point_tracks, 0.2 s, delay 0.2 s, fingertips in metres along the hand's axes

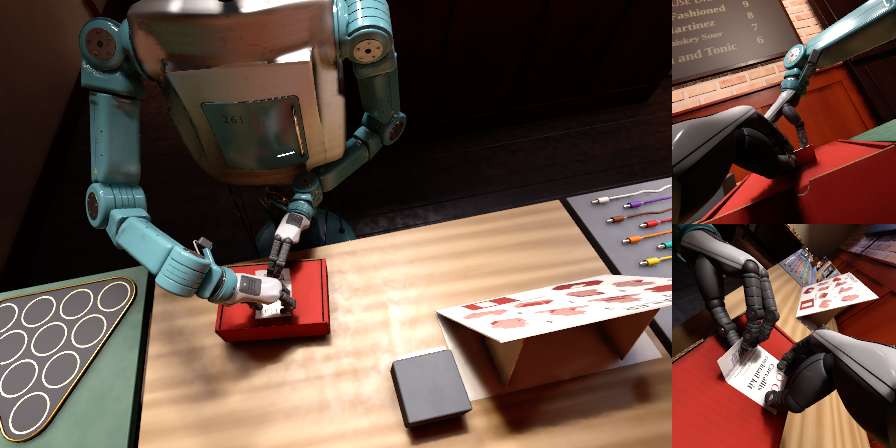R -137 173 760, 6 57 82, 100 -5 -3, 36, tips 15 21 124, 21 72 126, 4 72 125. L -139 103 798, -33 94 5, -9 -9 99, 4, tips 16 -39 123, 20 -57 125, 5 -58 123. Base. Camera 808, -6 -57 -82
0: (256.9, 279.6, 0.662)
1: (257.0, 305.0, 0.761)
2: (283.3, 304.0, 0.759)
3 thumb: (0.015, 0.021, 0.124)
4 index: (0.021, 0.072, 0.126)
5 middle: (0.004, 0.072, 0.125)
10: (289.7, 218.6, 0.791)
11: (272.6, 268.5, 0.810)
12: (271.7, 270.8, 0.786)
13 thumb: (0.016, -0.039, 0.123)
14 index: (0.020, -0.057, 0.125)
15 middle: (0.005, -0.058, 0.123)
base: (0.000, 0.000, 0.000)

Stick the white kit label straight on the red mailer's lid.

0: (259.2, 269.4, 0.685)
1: (259.1, 295.4, 0.785)
2: (284.4, 294.4, 0.783)
4 index: (0.021, 0.072, 0.125)
10: (289.7, 218.4, 0.791)
11: (273.1, 267.3, 0.819)
12: (271.3, 271.5, 0.776)
13 thumb: (0.015, -0.025, 0.124)
14 index: (0.021, -0.063, 0.126)
15 middle: (0.005, -0.062, 0.124)
